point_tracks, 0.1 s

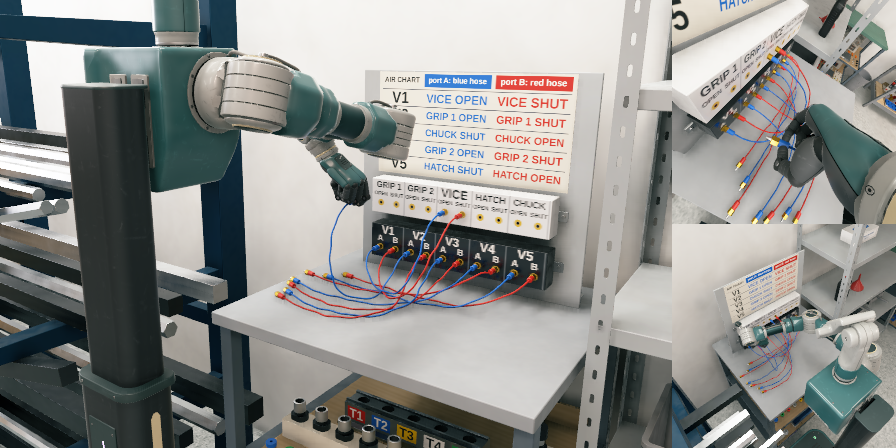R 36 -44 1547, 1 87 50, 85 26 -47, 0, tips 18 35 106, 19 56 108, 6 45 63, -10 43 56, -22 42 51. Base. Camera 562, 0 -97 -26
0: (349.9, 160.3, 1.487)
1: (346.3, 204.2, 1.552)
2: (353.4, 206.3, 1.542)
3: (0.018, 0.035, 0.106)
4: (0.019, 0.056, 0.108)
5: (0.006, 0.045, 0.063)
6: (-0.010, 0.043, 0.056)
7: (-0.022, 0.042, 0.051)
base: (0.000, 0.000, 0.000)

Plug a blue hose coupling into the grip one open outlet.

0: (359.6, 163.9, 1.520)
1: (356.6, 206.8, 1.584)
2: (363.2, 208.9, 1.573)
3: (0.020, 0.047, 0.100)
4: (0.022, 0.044, 0.100)
